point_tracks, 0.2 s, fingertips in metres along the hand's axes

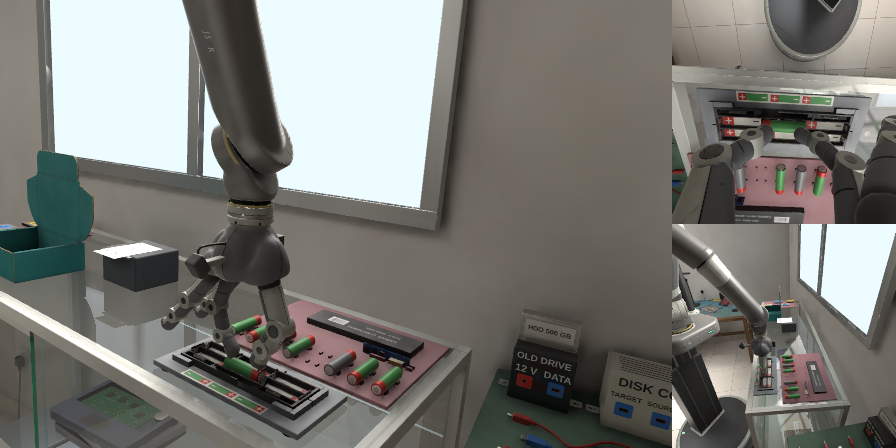R -126 171 647, -8 98 19, -83 -17 53, 27, tips 0 -26 175, 30 123 158, 0 24 177, -30 123 158. Base. Camera 352, 8 -98 -19
0: (247.5, 263.1, 0.624)
1: (256.8, 352.0, 0.635)
2: (231.9, 341.5, 0.659)
3 thumb: (0.000, -0.026, 0.175)
4 index: (0.030, 0.123, 0.158)
5 middle: (0.000, 0.024, 0.177)
6 ring: (-0.030, 0.123, 0.158)
base: (0.000, 0.000, 0.000)

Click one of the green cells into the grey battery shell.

0: (247.2, 271.1, 0.626)
1: (257.7, 360.1, 0.635)
2: (230.5, 348.3, 0.663)
3 thumb: (0.000, -0.028, 0.176)
4 index: (0.030, 0.125, 0.157)
5 middle: (0.000, 0.027, 0.178)
6 ring: (-0.030, 0.125, 0.157)
